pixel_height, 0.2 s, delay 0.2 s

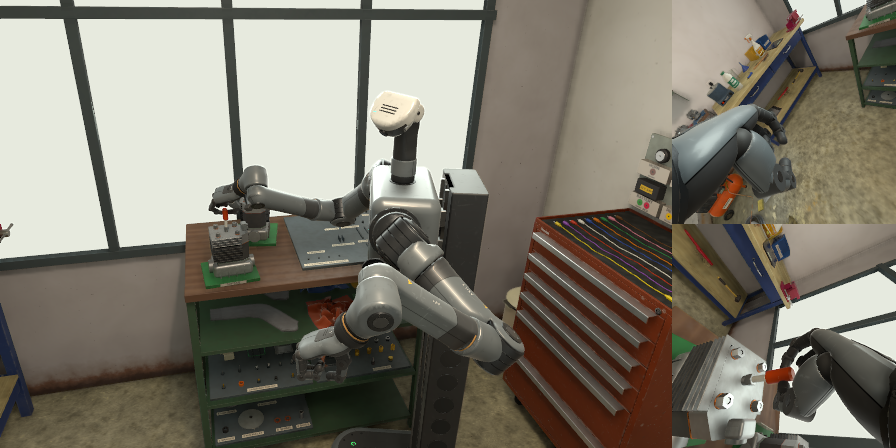R -371 720 1598, -11 86 50, -99 -15 3, 5, tips 17 30 107, 25 58 109, 6 45 63, -14 43 57. L -18 672 739, 0 100 0, 97 0 -25, 10, tips 18 -28 107, 26 -65 109, 6 -44 75, -13 -40 67. Camera 957, 1 43 90, 100 -2 0

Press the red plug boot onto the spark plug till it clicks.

R224214229500500500495t503509497i499491496m500500500r500500500 L319377284500500500501t500500500i500500500m500500500r500500500
